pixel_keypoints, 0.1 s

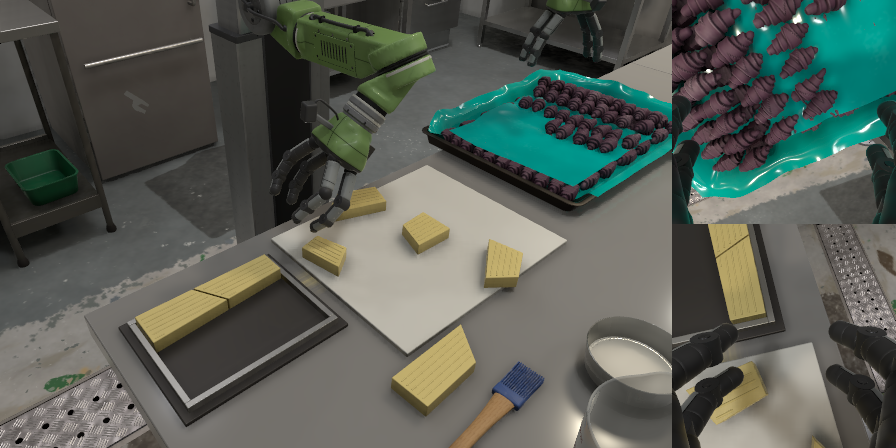R -58 -28 817, -60 78 18, -47 -52 72, 63, tips 18 -40 146, 18 40 146, -18 40 147, -18 -40 146. L 475 -356 1167, 0 83 56, -98 11 -16, 126, tips 18 74 147, 18 -74 147, -18 -74 147, -18 74 147. Base. Camera 546, 1 -80 -60

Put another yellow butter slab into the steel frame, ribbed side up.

R540354542501466548482425547t500500500i500500500m500501500r500500500 L736159500690251500753245500 B500500500
